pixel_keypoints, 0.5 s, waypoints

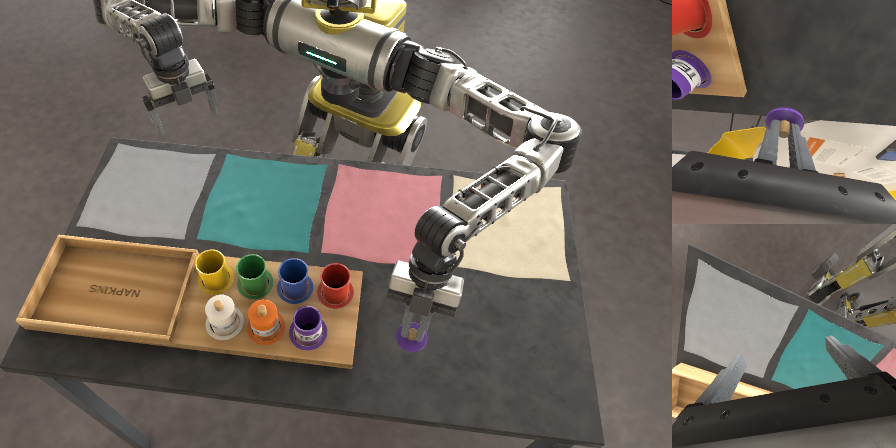R -319 -226 1163, 0 57 82, 87 -40 28, 110. L 132 182 927, -12 82 56, 95 26 -18, 14. Base. Camera 1003, 0 -57 -82

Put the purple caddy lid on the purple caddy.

R337275500 L510553520499634521487621524 B500500500
